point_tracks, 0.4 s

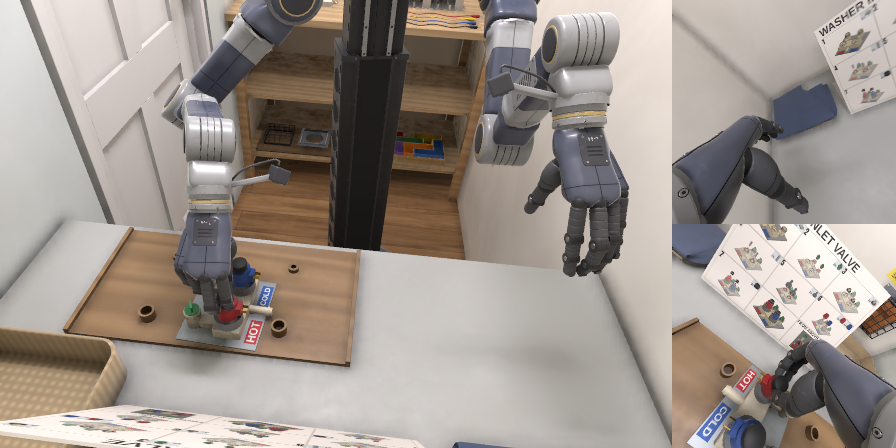R -172 111 711, -2 76 65, 0 65 -76, 17, tips 15 29 124, 24 61 125, 6 62 124, -10 42 56, -22 41 51. L 283 14 602, -5 75 65, -14 -65 74, 96, tips 15 12 123, 21 -106 124, 4 -106 125, -13 -107 122, -28 -104 102. Base. Camera 657, 4 -74 -67
0: (211.9, 237.6, 0.633)
1: (226.1, 285.8, 0.725)
2: (221.6, 304.4, 0.697)
3: (0.015, 0.029, 0.124)
4: (0.024, 0.061, 0.125)
5: (0.006, 0.062, 0.124)
6: (-0.010, 0.042, 0.056)
7: (-0.022, 0.041, 0.051)
10: (588.6, 155.6, 0.524)
11: (530.5, 205.8, 0.645)
12: (574.4, 265.5, 0.559)
13: (0.015, 0.012, 0.123)
14: (0.021, -0.106, 0.124)
15: (0.004, -0.106, 0.125)
16: (-0.013, -0.107, 0.122)
17: (-0.028, -0.104, 0.102)
base: (0.000, 0.000, 0.000)

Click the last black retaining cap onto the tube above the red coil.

0: (211.4, 237.2, 0.631)
1: (224.9, 288.4, 0.719)
2: (222.1, 300.0, 0.702)
3: (0.017, 0.044, 0.120)
4: (0.023, 0.054, 0.123)
5: (0.006, 0.057, 0.123)
7: (-0.021, 0.041, 0.051)
10: (588.5, 155.8, 0.523)
11: (530.3, 206.0, 0.645)
12: (574.3, 265.8, 0.559)
